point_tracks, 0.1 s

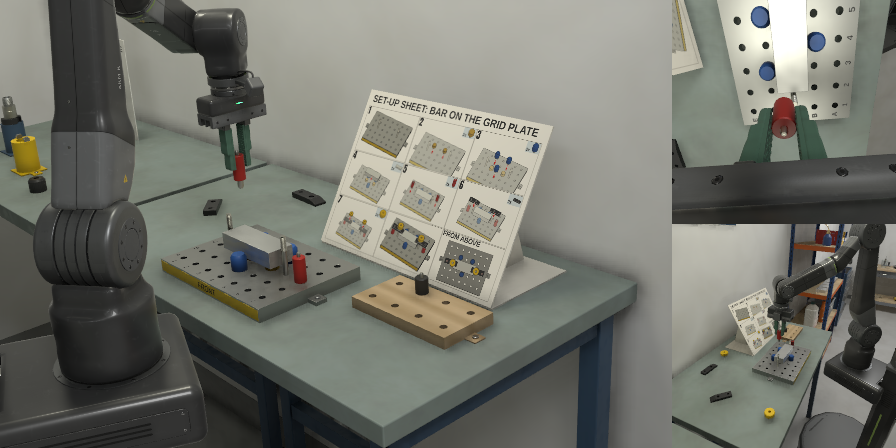R -170 -110 1635, 8 93 36, -76 29 -58, 21. Camera 1547, -7 -93 -37
0: (228.9, 92.1, 1.591)
1: (246.4, 156.8, 1.647)
2: (227.2, 162.7, 1.623)

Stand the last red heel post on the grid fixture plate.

0: (211.2, 101.1, 1.626)
1: (223.8, 165.5, 1.676)
2: (214.4, 168.4, 1.665)
